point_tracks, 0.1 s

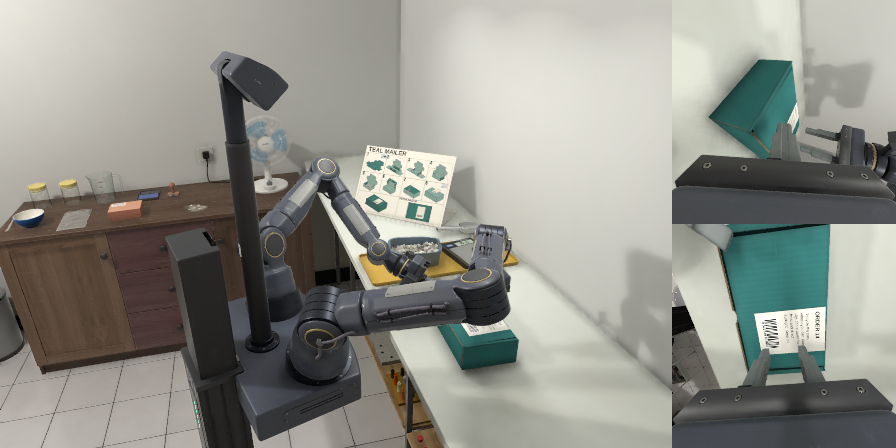R 391 238 1360, 4 90 42, 99 -10 13, 40. L 312 199 1491, 83 51 -24, 31 -77 -56, 0. Base. Camera 935, -4 -90 -43
0: (486.0, 273.6, 1.309)
1: (471.3, 313.9, 1.356)
2: (492.7, 311.1, 1.364)
10: (406.5, 269.5, 1.519)
11: (443.4, 289.0, 1.485)
12: (440.4, 293.7, 1.496)
base: (0.000, 0.000, 0.000)

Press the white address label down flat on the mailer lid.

0: (486.3, 276.8, 1.332)
1: (471.9, 316.3, 1.380)
2: (492.9, 313.5, 1.387)
10: (406.9, 272.5, 1.525)
11: (443.6, 292.1, 1.491)
12: (440.7, 296.8, 1.503)
